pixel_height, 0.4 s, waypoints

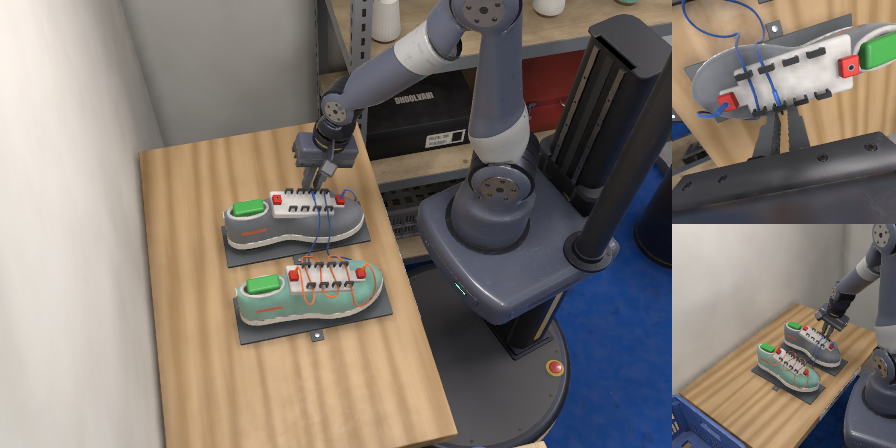R -49 1124 862, -28 96 -7, -93 -29 -21, 12. Base. Camera 1239, 0 83 56, 100 0 0

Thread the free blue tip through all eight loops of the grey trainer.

R311182115500500500488
